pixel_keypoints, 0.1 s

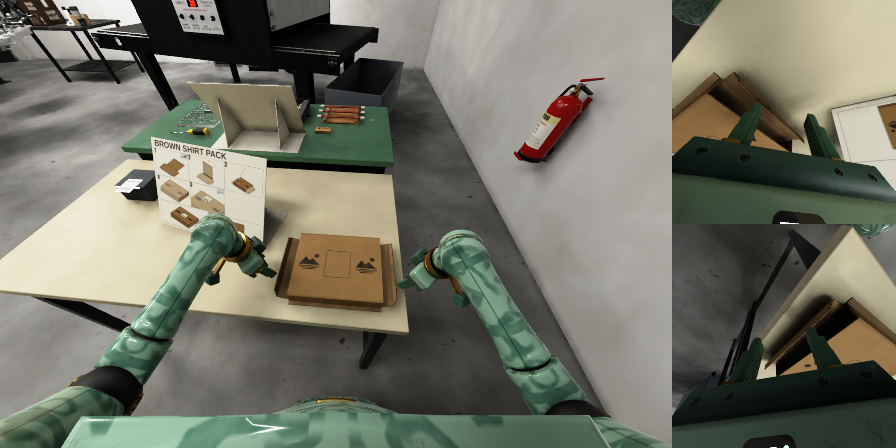R 205 144 616, -18 42 89, -76 52 -40, 60. L -201 117 641, 23 45 86, -63 -61 48, 60. Base. Head 0 49. Camera 1424, 0 -66 -75

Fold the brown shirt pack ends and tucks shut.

R601556523578556521567589512 L402534522427538517433572512 B500500500
